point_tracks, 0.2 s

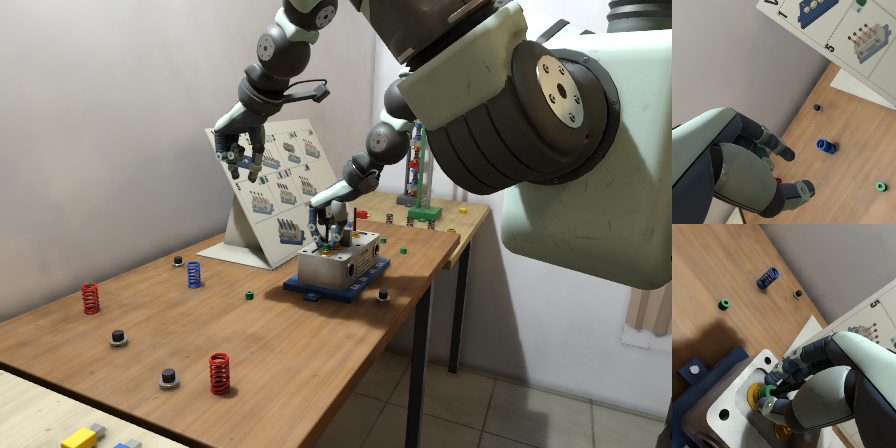R -16 30 845, -2 96 28, -93 -12 35, 9, tips 13 28 105, 20 50 106, 5 49 105, -8 34 54. L -143 -78 747, -2 96 27, 81 17 -56, 13, tips 12 -21 104, 13 -57 106, 5 -36 62, -8 -33 55. Base. Camera 350, 3 -96 -27
0: (327.2, 172.5, 0.812)
1: (333.7, 241.3, 0.840)
2: (318.6, 239.1, 0.850)
3: (0.013, 0.028, 0.105)
4: (0.020, 0.050, 0.106)
5: (0.005, 0.049, 0.105)
6: (-0.008, 0.034, 0.054)
10: (239.9, 92.2, 0.714)
11: (250.1, 173.7, 0.738)
12: (235.2, 171.2, 0.756)
13: (0.012, -0.021, 0.104)
14: (0.013, -0.057, 0.106)
15: (0.005, -0.036, 0.062)
16: (-0.008, -0.033, 0.055)
base: (0.000, 0.000, 0.000)

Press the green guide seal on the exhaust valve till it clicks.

0: (327.7, 164.1, 0.807)
1: (333.0, 233.4, 0.837)
2: (320.1, 231.5, 0.845)
3: (0.013, 0.031, 0.104)
4: (0.019, 0.047, 0.105)
5: (0.005, 0.048, 0.105)
10: (240.0, 92.2, 0.714)
11: (250.2, 173.7, 0.738)
12: (235.3, 171.2, 0.756)
13: (0.013, -0.021, 0.104)
16: (-0.008, -0.034, 0.055)
